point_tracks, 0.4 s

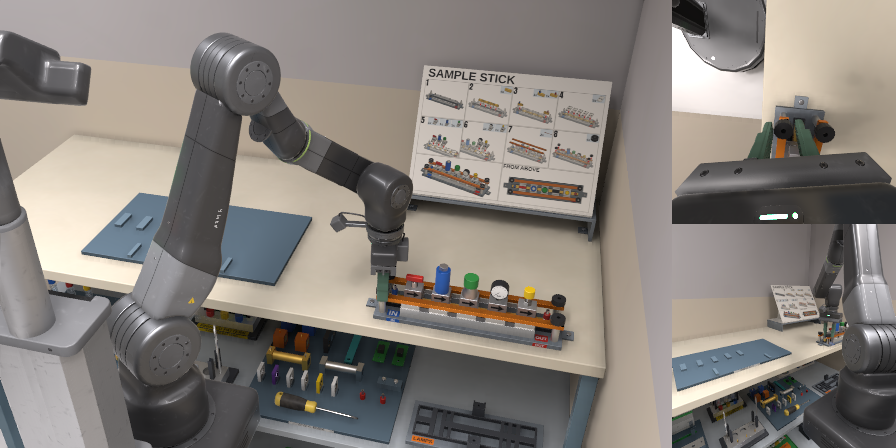R 91 126 1409, 1 84 54, 8 -54 84, 31. Base. Camera 933, -1 -84 -54
0: (383.7, 236.5, 1.343)
1: (381.5, 296.0, 1.387)
2: (382.1, 279.8, 1.430)
base: (0.000, 0.000, 0.000)

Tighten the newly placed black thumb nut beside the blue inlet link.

0: (383.8, 236.4, 1.343)
1: (381.7, 293.0, 1.394)
2: (382.2, 282.5, 1.422)
